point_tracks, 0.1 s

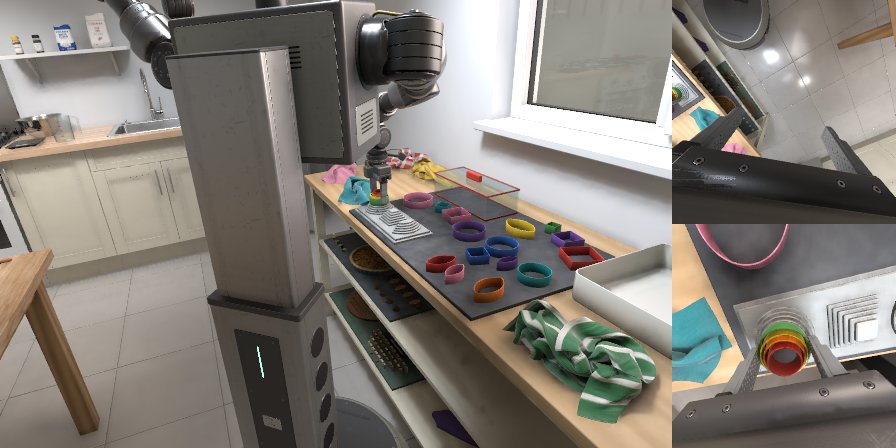R 146 -93 1452, 8 91 41, 35 36 -87, 66. L -447 -452 1326, 8 91 40, -92 -9 38, 110. Base. Camera 589, -8 -91 -40
0: (376.3, 161.8, 1.404)
1: (372.5, 192.1, 1.490)
2: (383.4, 199.7, 1.415)
10: (182.7, 36.0, 1.277)
11: (175.1, 78.7, 1.350)
12: (208.2, 77.1, 1.301)
base: (0.000, 0.000, 0.000)

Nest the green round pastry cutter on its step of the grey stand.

0: (376.3, 161.7, 1.403)
1: (371.8, 191.6, 1.493)
2: (384.0, 200.2, 1.411)
10: (182.7, 36.0, 1.277)
11: (175.1, 78.8, 1.350)
12: (208.1, 77.1, 1.301)
